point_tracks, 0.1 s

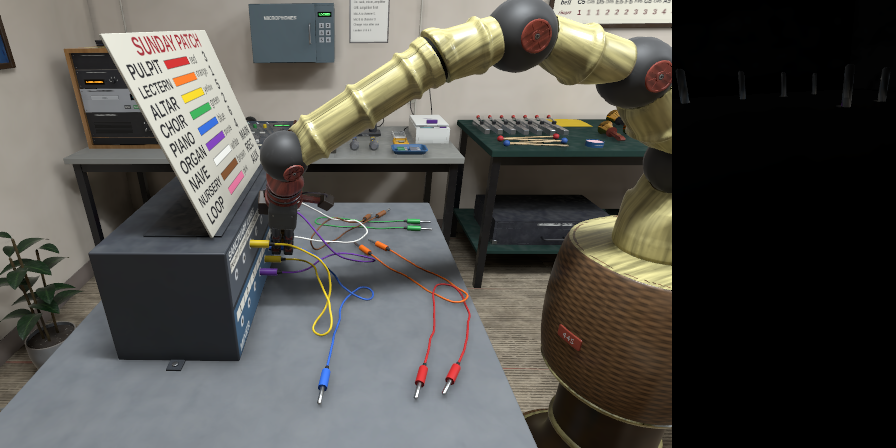R -116 42 933, -12 56 82, -2 -83 56, 13. Base. Camera 494, -1 -91 -42
0: (282.5, 210.5, 0.834)
1: (281.3, 249.0, 0.924)
2: (282.1, 236.1, 0.942)
base: (0.000, 0.000, 0.000)

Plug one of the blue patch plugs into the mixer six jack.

0: (279.9, 210.1, 0.834)
1: (277.4, 246.3, 0.926)
2: (277.9, 238.3, 0.938)
